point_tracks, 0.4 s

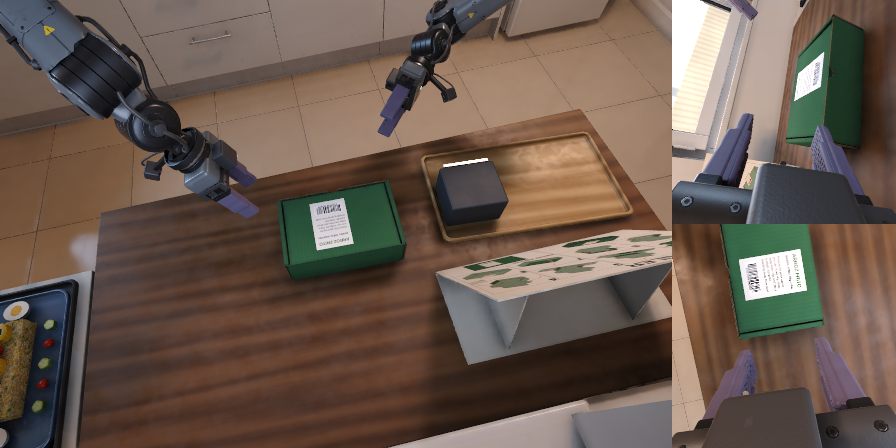R -156 -52 711, 50 42 76, 17 81 -56, 60. L 108 -215 844, -49 84 -21, 3 26 97, 60. Base. Camera 1594, -7 -48 -87
0: (195.3, 156.4, 0.620)
1: (245.8, 176.7, 0.734)
2: (247.8, 211.5, 0.689)
10: (412.0, 77.2, 0.869)
11: (384.5, 130.1, 0.882)
12: (388.2, 110.9, 0.805)
base: (0.000, 0.000, 0.000)

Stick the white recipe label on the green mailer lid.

done
